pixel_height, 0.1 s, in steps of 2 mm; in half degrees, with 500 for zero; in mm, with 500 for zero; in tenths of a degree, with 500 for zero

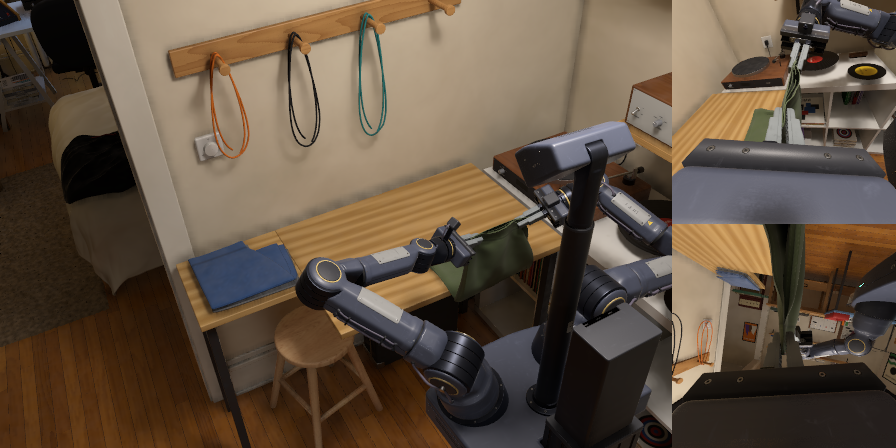R 414 1129 1386, -92 32 -24, 33 27 -90, 6. L 282 1130 1326, 74 32 59, 53 27 -81, 5. Base. Camera 2173, -5 62 78, 100 9 0

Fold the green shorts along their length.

R512215523485504496494 L468231523487497491495 B500500500
